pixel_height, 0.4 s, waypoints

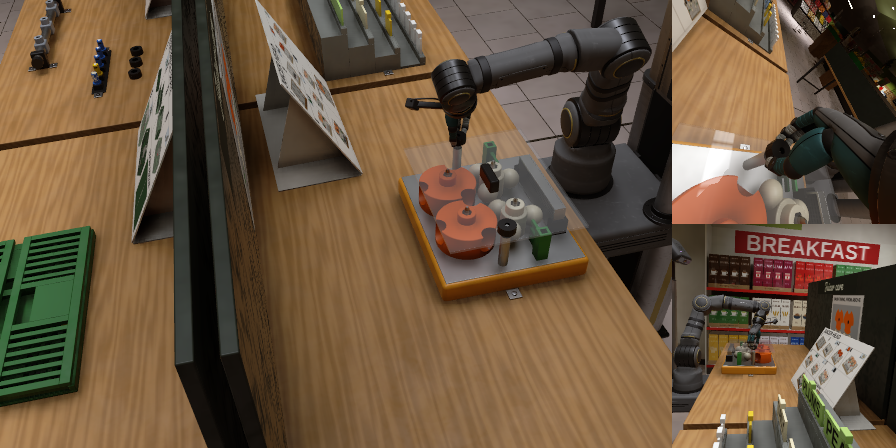R 180 807 1131, -1 100 1, 39 0 92, 24, tips 14 22 104, 18 57 105, 4 58 105. Base. Camera 949, -5 67 74, 100 8 0

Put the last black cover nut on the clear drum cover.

R456136141499506499485t501512497i499490497m500494499 B500500500
